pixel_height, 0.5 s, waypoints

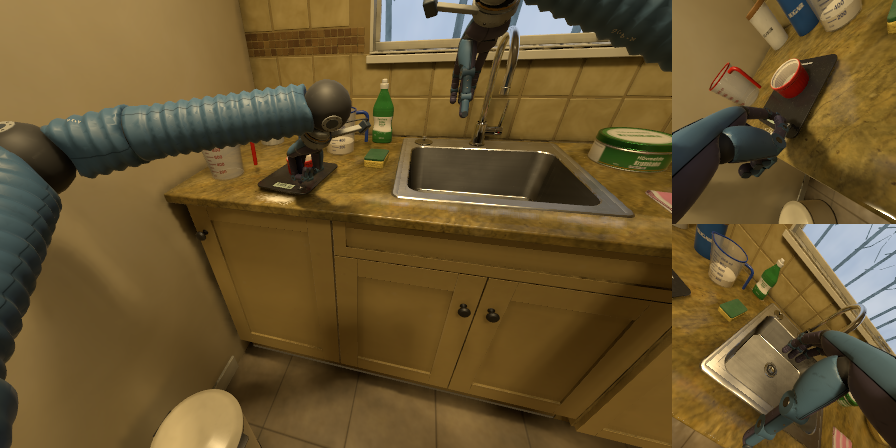R 246 126 601, 0 100 0, 26 0 97, 116, tips 15 -27 139, 23 111 142, 6 111 142, -11 112 137. L -72 317 617, 0 100 0, 64 0 -76, 0, tips 37 -92 107, 30 -120 141, 5 -29 74, -8 -27 68. Camera 362, -2 56 83, 100 4 0

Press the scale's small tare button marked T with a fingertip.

R459103236500500500500 L311192039t498502500i500502501m500499493r499498493
